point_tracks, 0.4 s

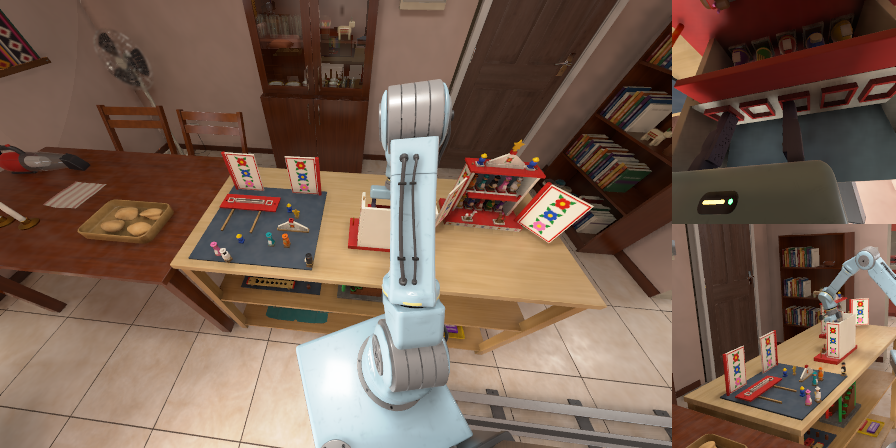R 188 -41 767, -4 86 51, 99 9 -7, 55. Base. Head -19 49. Camera 711, 0 -66 -76
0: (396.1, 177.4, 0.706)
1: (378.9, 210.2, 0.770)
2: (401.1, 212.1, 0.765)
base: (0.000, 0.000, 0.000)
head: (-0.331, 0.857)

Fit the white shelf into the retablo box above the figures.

0: (396.0, 178.7, 0.702)
1: (380.0, 211.8, 0.765)
2: (399.7, 213.4, 0.760)
